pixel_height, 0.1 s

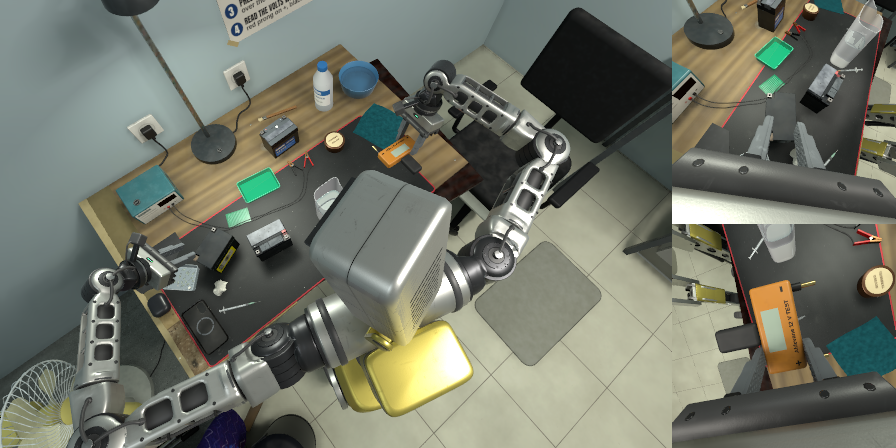R 204 804 537, -19 96 -23, -59 8 81, 51. L -392 829 224, 40 74 54, 81 0 -59, 30. Base. Camera 1019, 0 94 34, 100 0 0

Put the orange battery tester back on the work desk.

R415141183502499501490 B500500500
